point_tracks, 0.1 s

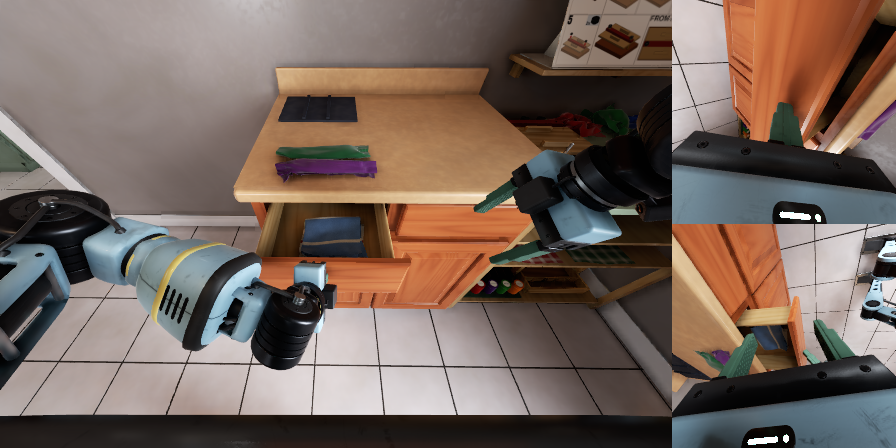R 249 12 357, -25 43 87, -1 89 -45, 80. L -29 120 490, 16 -5 99, 2 -100 -6, 0. Base. Head 0 49. Camera 1256, 0 -66 -75
0: (581.2, 187.4, 0.253)
1: (482.0, 203.8, 0.380)
2: (501.2, 260.7, 0.335)
10: (305.5, 299.0, 0.372)
11: (321.7, 273.2, 0.489)
12: (321.5, 282.2, 0.490)
base: (0.000, 0.000, 0.000)
head: (0.001, 0.848)

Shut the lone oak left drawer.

0: (580.8, 187.3, 0.254)
1: (481.9, 203.7, 0.380)
2: (501.1, 260.5, 0.335)
10: (306.6, 290.1, 0.391)
11: (322.5, 263.1, 0.506)
12: (322.4, 271.5, 0.509)
head: (0.003, 0.848)
